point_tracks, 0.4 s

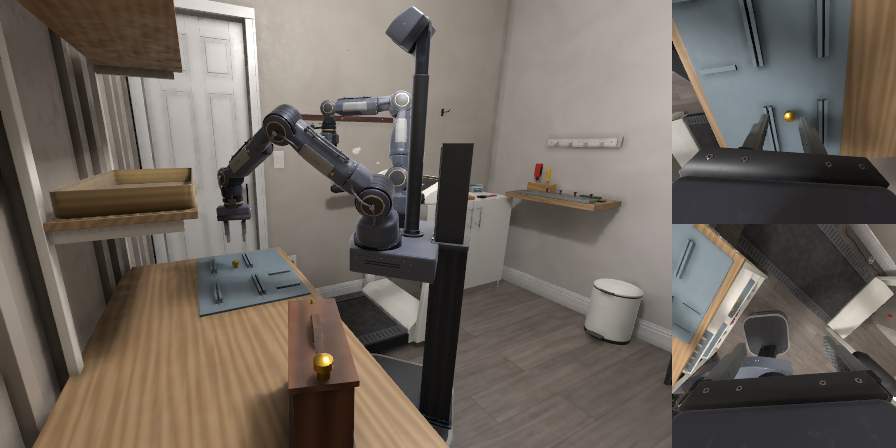R -33 -290 1410, 0 97 25, 37 -24 90, 110. L -363 53 1125, 1 97 25, -98 6 -19, 44. Base. Camera 471, 0 -97 -25
0: (327.7, 132.3, 1.380)
1: (322.1, 160.4, 1.351)
2: (333.1, 159.0, 1.468)
10: (232.5, 205.1, 1.095)
11: (226.4, 238.0, 1.119)
12: (244.6, 236.8, 1.131)
base: (0.000, 0.000, 0.000)

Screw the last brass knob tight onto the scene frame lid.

10: (230.8, 216.7, 1.140)
11: (224.5, 248.6, 1.158)
12: (242.1, 246.4, 1.182)
